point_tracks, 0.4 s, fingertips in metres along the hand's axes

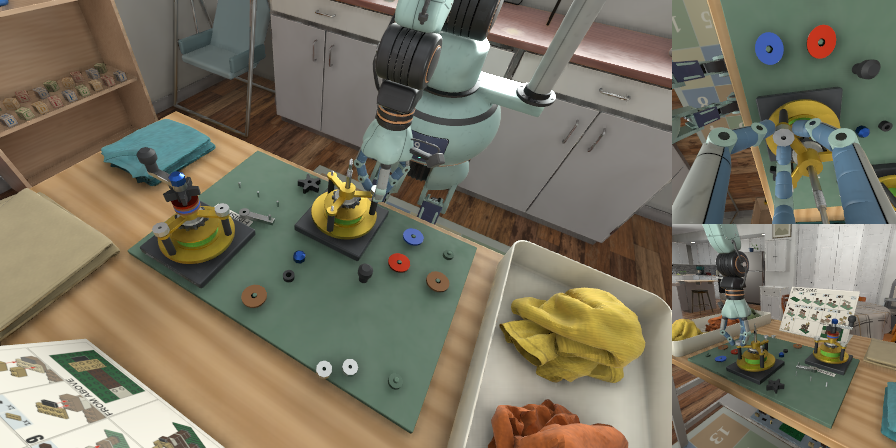R 83 -71 651, -8 67 74, -91 25 -32, 24, tips 0 -20 147, 17 10 147, -17 10 147. Base. Camera 553, 8 -66 -75
0: (388.7, 135.6, 0.562)
1: (386.0, 185.3, 0.658)
2: (366.9, 190.0, 0.644)
3 thumb: (0.000, -0.020, 0.147)
4 index: (0.017, 0.010, 0.147)
5 middle: (-0.017, 0.010, 0.147)
base: (0.000, 0.000, 0.000)

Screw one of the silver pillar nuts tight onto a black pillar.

0: (388.7, 136.0, 0.562)
1: (383.0, 186.2, 0.656)
2: (369.9, 189.5, 0.647)
3 thumb: (0.000, 0.007, 0.130)
4 index: (-0.016, -0.009, 0.121)
5 middle: (0.017, -0.010, 0.121)
